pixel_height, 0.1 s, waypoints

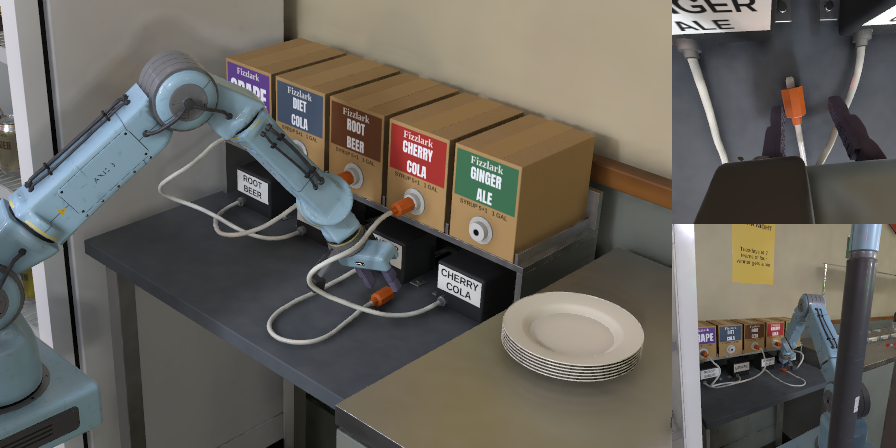R 78 950 1692, 44 88 19, 75 -23 -62, 44. Base. Camera 992, 1 45 90, 100 -2 0

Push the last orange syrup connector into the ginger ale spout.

R373284031500500500500 B501500500
